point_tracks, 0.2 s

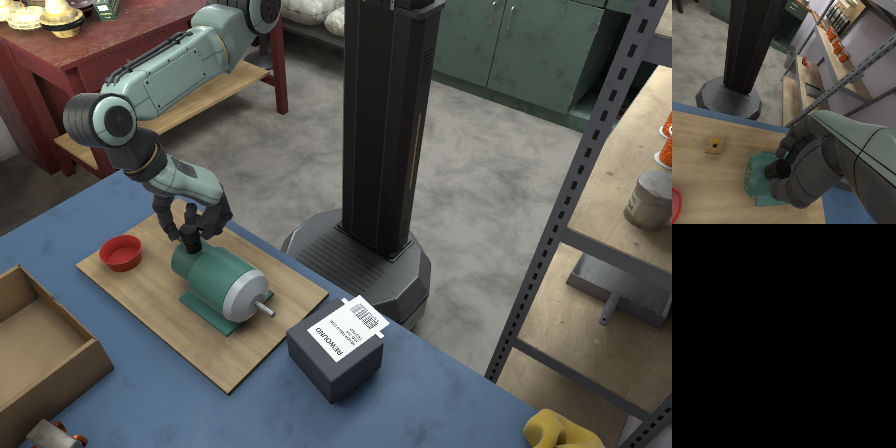R -253 9 874, -19 76 62, 88 -14 44, 33, tips 19 29 148, 31 81 150, 8 82 149, -14 51 68. Base. Camera 771, 0 -72 -70
0: (189.9, 170.9, 0.799)
1: (173.3, 230.2, 0.862)
2: (204.4, 225.7, 0.886)
3: (0.019, 0.029, 0.148)
4: (0.031, 0.081, 0.150)
5: (0.008, 0.082, 0.149)
6: (-0.014, 0.051, 0.068)
base: (0.000, 0.000, 0.000)

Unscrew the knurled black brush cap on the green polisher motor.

0: (189.8, 174.0, 0.794)
1: (171.4, 226.8, 0.868)
2: (205.8, 229.0, 0.881)
3: (0.019, 0.027, 0.148)
4: (0.031, 0.085, 0.150)
5: (0.008, 0.083, 0.149)
6: (-0.014, 0.048, 0.076)
